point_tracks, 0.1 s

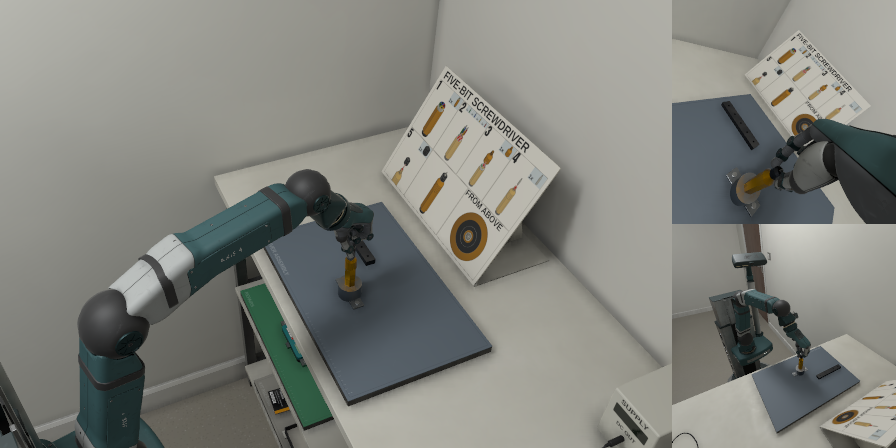R 29 47 1332, -1 74 67, 77 -42 48, 0, tips 6 39 125, 24 56 126, 7 45 70. Camera 1068, 1 -74 -67
0: (352.1, 199.7, 1.251)
1: (346.3, 250.3, 1.327)
2: (354.3, 245.7, 1.336)
3: (0.006, 0.039, 0.125)
4: (0.024, 0.056, 0.126)
5: (0.007, 0.045, 0.070)

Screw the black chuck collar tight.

0: (352.1, 199.8, 1.251)
1: (346.4, 250.4, 1.327)
2: (354.3, 245.8, 1.337)
3: (0.017, 0.047, 0.123)
4: (0.022, 0.048, 0.122)
5: (0.007, 0.045, 0.069)
